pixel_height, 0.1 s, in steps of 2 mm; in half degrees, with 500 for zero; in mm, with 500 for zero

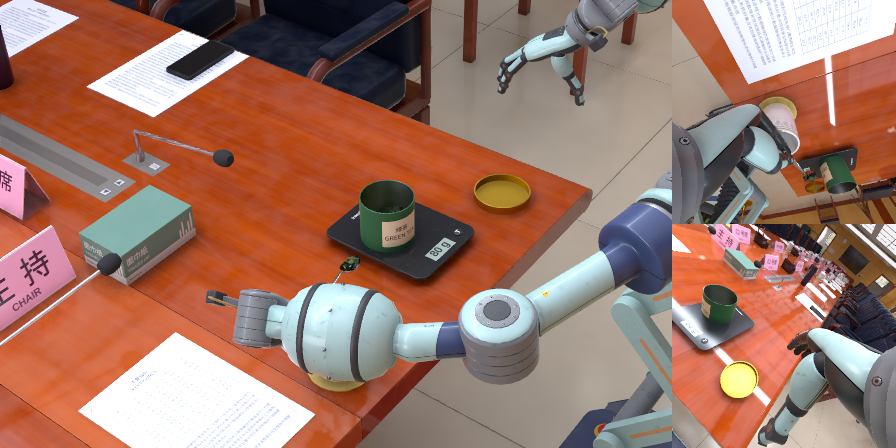R 309 1076 1661, 1 100 0, -92 1 40, 96, tips 15 -21 117, 21 115 119, 4 116 120, -13 115 117. L -78 1141 1215, 40 14 90, -8 -98 19, 0, tips 17 -41 124, 17 -53 125, 7 -45 63, -10 -44 56. Camera 2041, -3 63 78, 100 5 0

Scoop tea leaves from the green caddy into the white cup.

R540094483t500499500i500500500r500499501 L313326450499494500501t502482492i502518492r500500500
